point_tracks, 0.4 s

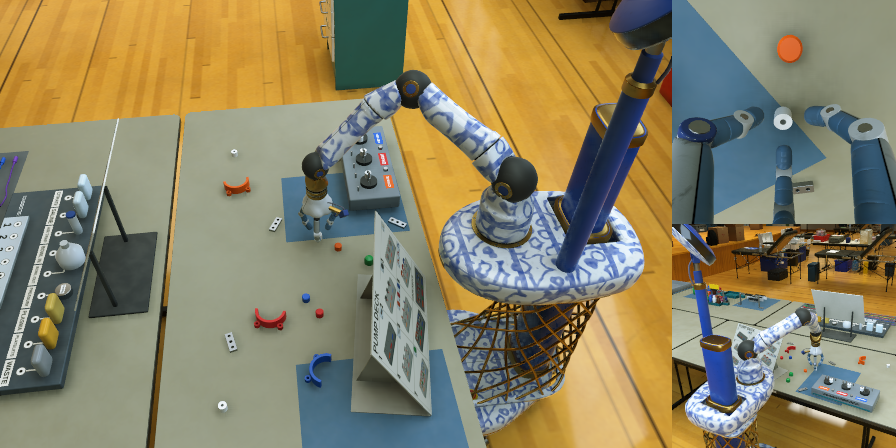R -53 17 1810, 1 69 72, -88 35 -32, 45, tips 0 -31 146, 27 16 147, -26 15 147. Base. Camera 2166, -1 -69 -73
0: (316.1, 200.0, 1.723)
1: (327.0, 224.9, 1.820)
2: (307.6, 232.6, 1.799)
3: (0.000, -0.031, 0.146)
4: (0.027, 0.016, 0.147)
5: (-0.026, 0.015, 0.147)
base: (0.000, 0.000, 0.000)

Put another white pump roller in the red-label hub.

0: (316.5, 204.7, 1.739)
1: (322.9, 230.9, 1.832)
2: (312.4, 235.1, 1.820)
3: (0.000, -0.015, 0.147)
4: (0.014, 0.008, 0.147)
5: (-0.015, 0.009, 0.147)
